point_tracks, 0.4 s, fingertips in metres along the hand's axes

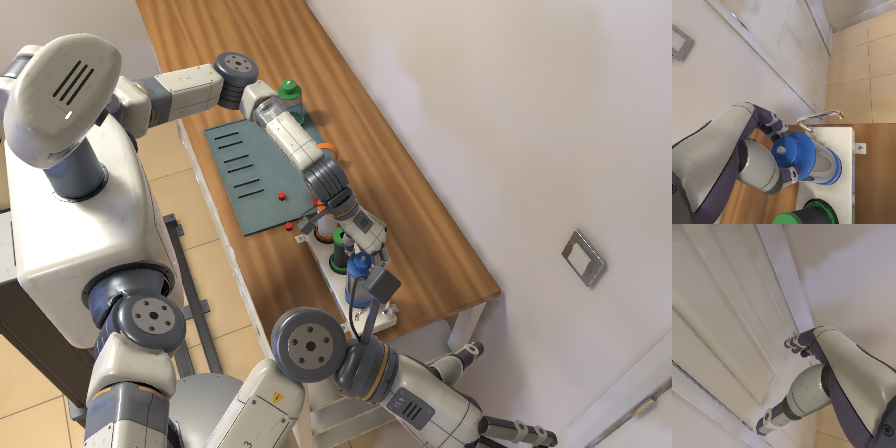R 180 179 616, 81 2 58, 43 66 -62, 96, tips 15 -12 123, 21 106 124, 4 106 125, -13 107 122, -28 104 102. L 59 81 1282, -1 58 81, -84 -44 31, 34, tips 15 -23 124, 23 -72 125, 5 -72 125, -10 -41 57, -21 -40 52. Base. Camera 1269, 1 -59 -81
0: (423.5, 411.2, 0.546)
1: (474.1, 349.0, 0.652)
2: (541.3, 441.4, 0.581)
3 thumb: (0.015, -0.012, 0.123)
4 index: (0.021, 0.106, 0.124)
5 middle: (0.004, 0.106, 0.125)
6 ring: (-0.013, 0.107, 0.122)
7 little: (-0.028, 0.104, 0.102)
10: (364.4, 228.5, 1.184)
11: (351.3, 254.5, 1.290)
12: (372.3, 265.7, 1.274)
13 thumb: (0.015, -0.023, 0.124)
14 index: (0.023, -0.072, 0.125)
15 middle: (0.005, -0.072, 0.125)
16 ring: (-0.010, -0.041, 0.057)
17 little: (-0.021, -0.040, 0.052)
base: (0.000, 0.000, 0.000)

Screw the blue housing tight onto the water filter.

0: (423.6, 412.4, 0.546)
1: (474.2, 349.9, 0.652)
2: (541.4, 442.5, 0.580)
10: (364.9, 228.5, 1.185)
11: (358.7, 253.3, 1.292)
12: (365.4, 267.5, 1.271)
13 thumb: (0.018, -0.051, 0.115)
14 index: (0.022, -0.057, 0.122)
15 middle: (0.005, -0.060, 0.121)
16 ring: (-0.011, -0.043, 0.056)
17 little: (-0.022, -0.042, 0.051)
